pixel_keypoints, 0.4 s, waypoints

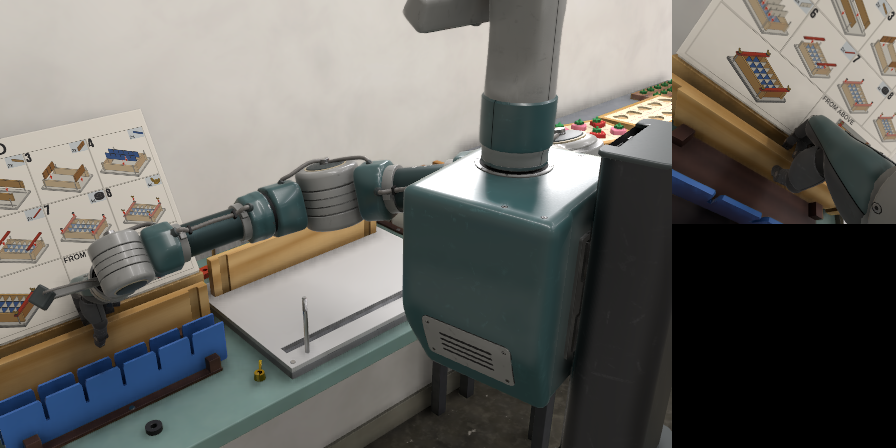R -376 169 1067, -8 83 55, -63 -47 62, 10, tips 15 29 124, 15 64 126, 7 43 74, -10 40 66, -21 39 59. Base. Camera 660, -3 -90 -43

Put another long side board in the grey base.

R250569500262666502256653498t500504500i501494500m500500500r500500500l500500500 B500500500
